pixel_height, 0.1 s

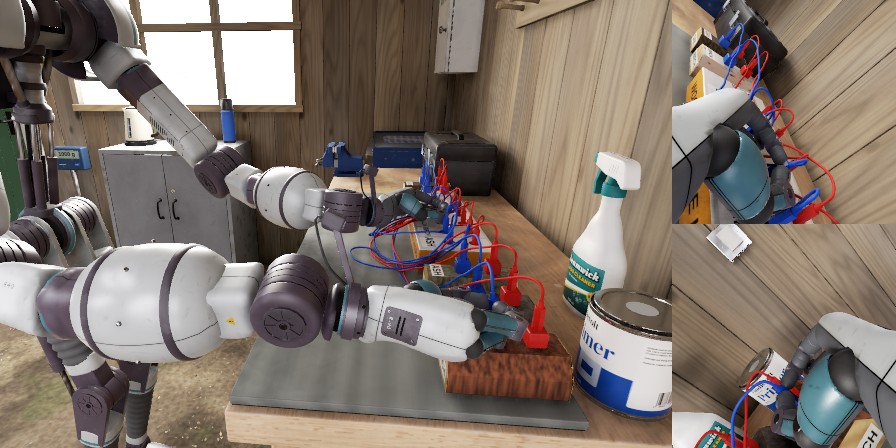R 197 264 433, 82 21 53, 54 0 -84, 0, tips 25 45 135, 27 70 136, 9 56 78. L 254 280 861, 95 22 -23, -23 0 -97, 0, tips 24 -48 134, 27 -71 138, 9 -56 79. Base. Camera 377, 0 33 94, 100 0 0

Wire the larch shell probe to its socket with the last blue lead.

R494313106500500501501t503520489i505477482m500499500 L445214094501500505500t504476485i505525483m500500500 B500500500
